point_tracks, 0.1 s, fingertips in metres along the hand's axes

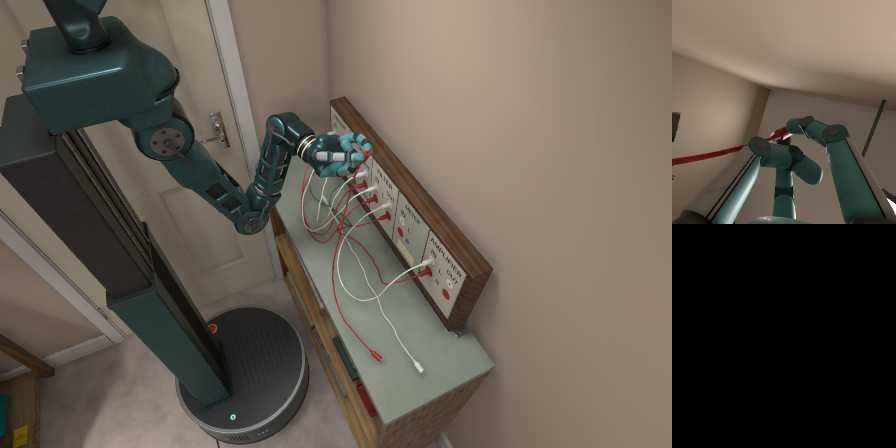R 54 -130 783, 65 16 -75, -36 -80 -48, 21, tips 0 30 106, 11 6 151, -12 7 152. Base. Camera 1864, -2 -64 -77
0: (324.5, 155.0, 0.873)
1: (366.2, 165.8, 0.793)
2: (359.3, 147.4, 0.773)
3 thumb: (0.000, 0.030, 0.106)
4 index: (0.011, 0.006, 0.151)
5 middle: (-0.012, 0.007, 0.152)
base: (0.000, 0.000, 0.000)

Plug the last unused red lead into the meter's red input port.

0: (319.8, 156.8, 0.937)
1: (358.6, 167.3, 0.861)
2: (355.1, 156.6, 0.847)
3 thumb: (0.000, 0.029, 0.106)
4 index: (-0.005, -0.003, 0.140)
5 middle: (0.005, -0.003, 0.142)
